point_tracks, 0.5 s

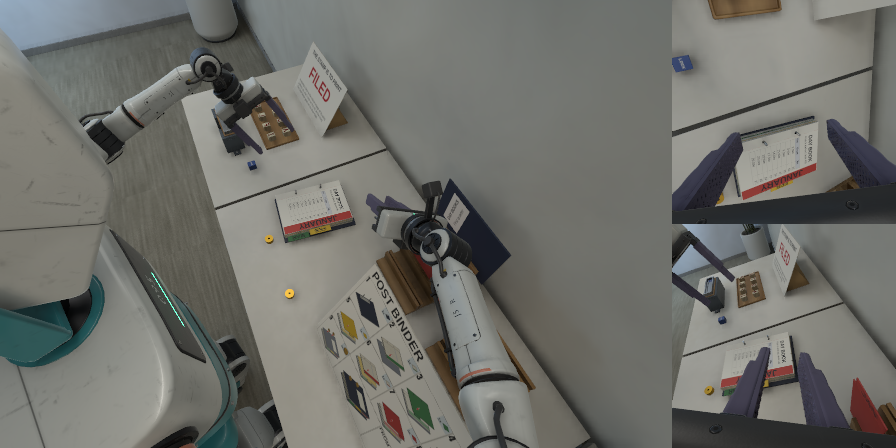R 98 -51 753, -28 -37 89, 94 9 33, 34. L -178 -248 968, 47 46 75, 83 -53 -19, 102. Base. Camera 887, -1 -51 -86
0: (403.6, 219.6, 0.647)
1: (367.9, 199.0, 0.744)
2: (389.6, 201.7, 0.763)
10: (245.2, 107.0, 0.878)
11: (290.2, 124.6, 0.956)
12: (256.5, 149.1, 0.980)
base: (0.000, 0.000, 0.000)

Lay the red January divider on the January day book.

0: (449.4, 236.6, 0.616)
1: (405.6, 228.6, 0.724)
2: (428.1, 223.7, 0.737)
